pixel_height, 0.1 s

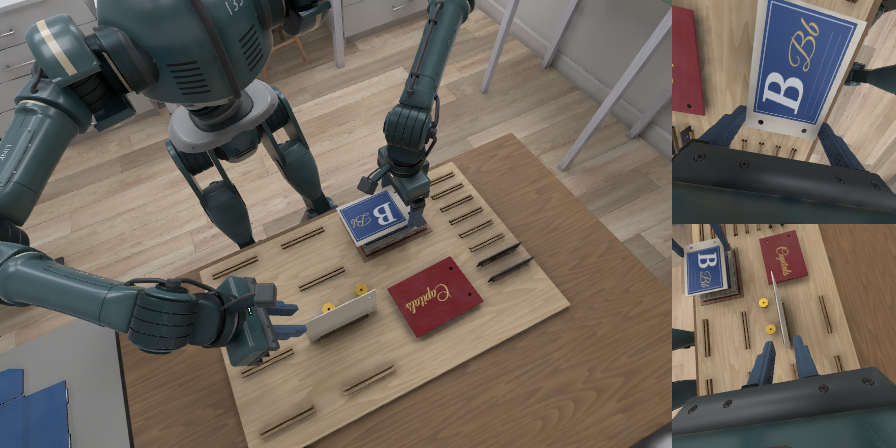R -111 554 149, 53 82 19, 42 -6 -90, 26. L 81 623 405, 1 100 0, -42 0 91, 99. Base. Camera 700, -7 86 50, 100 8 0

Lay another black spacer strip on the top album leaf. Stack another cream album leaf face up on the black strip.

R293321133500500500500 L398202073500500500495 B500500500
